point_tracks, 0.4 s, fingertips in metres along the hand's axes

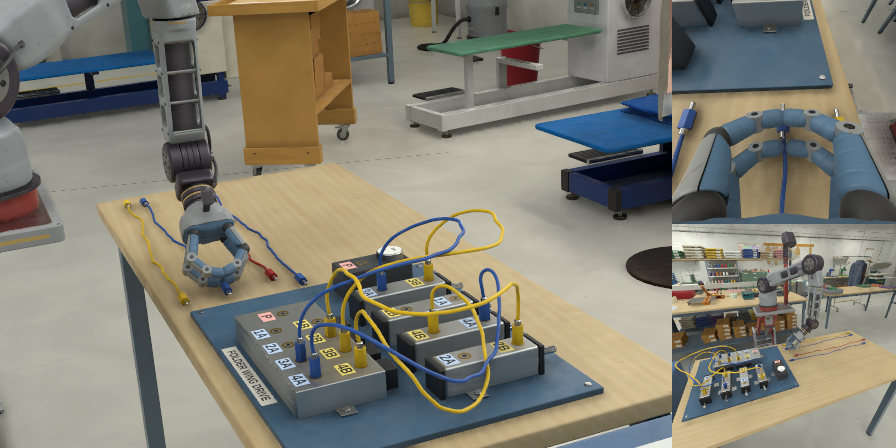R -192 96 1815, 31 84 -44, -93 18 -31, 0, tips 18 -6 133, 18 6 134, -18 9 131, -18 -9 132. Base. Camera 661, -7 -95 -31
0: (204.3, 220.2, 1.869)
1: (227.7, 278.4, 1.819)
2: (216.3, 280.7, 1.812)
3 thumb: (0.018, -0.006, 0.133)
4 index: (0.018, 0.006, 0.134)
5 middle: (-0.018, 0.009, 0.131)
6 ring: (-0.018, -0.009, 0.132)
base: (0.000, 0.000, 0.000)

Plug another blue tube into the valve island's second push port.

0: (196.5, 176.2, 1.820)
1: (219.5, 234.3, 1.767)
2: (207.8, 237.7, 1.765)
3 thumb: (0.018, 0.019, 0.108)
4 index: (0.018, -0.031, 0.093)
5 middle: (-0.018, -0.026, 0.097)
6 ring: (-0.018, 0.026, 0.097)
